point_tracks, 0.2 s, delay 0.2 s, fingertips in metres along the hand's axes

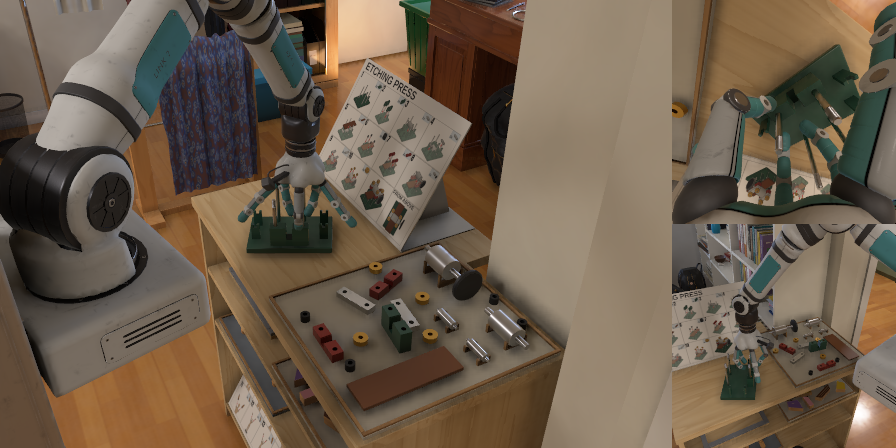R -76 -17 1402, -4 84 54, -1 -54 84, 41, tips 0 -29 147, 112 -37 129, 17 23 147, -17 23 147, -108 -35 134. Base. Camera 842, -1 -83 -55
0: (299.2, 163.3, 1.337)
1: (297.8, 223.0, 1.377)
2: (298.9, 207.2, 1.428)
3 thumb: (0.000, -0.029, 0.147)
4 index: (0.112, -0.037, 0.129)
5 middle: (0.017, 0.023, 0.147)
6 ring: (-0.017, 0.023, 0.147)
7 little: (-0.108, -0.035, 0.134)
base: (0.000, 0.000, 0.000)

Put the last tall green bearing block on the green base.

0: (302.4, 135.5, 1.289)
1: (300.4, 198.2, 1.328)
2: (302.4, 182.8, 1.379)
3 thumb: (0.000, -0.029, 0.146)
4 index: (0.112, -0.036, 0.129)
7 little: (-0.114, -0.037, 0.128)
